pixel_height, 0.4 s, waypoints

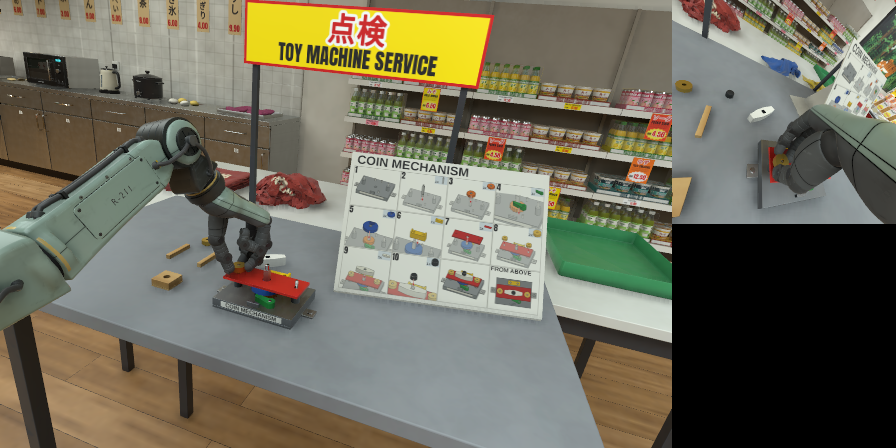R -149 349 670, 0 100 0, 74 0 67, 14, tips 18 39 148, 31 72 149, 7 73 149, -13 52 68. Base. Camera 419, 4 35 93, 99 -10 0

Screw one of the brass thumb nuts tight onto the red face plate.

R237261070500501500502t500499500i500501500m500501500r500499500 B500500500
